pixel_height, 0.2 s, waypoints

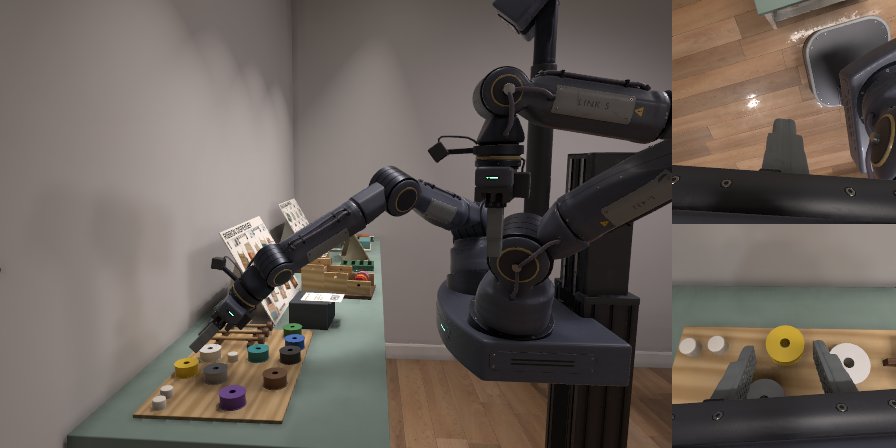R -286 361 903, -71 71 -2, -3 -1 100, 56. L 236 122 657, 0 100 0, 43 0 90, 0. Base. Camera 444, 0 13 99, 100 0 0

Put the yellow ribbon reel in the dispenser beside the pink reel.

R194354048500500500500 L493247322500500500501 B501499499
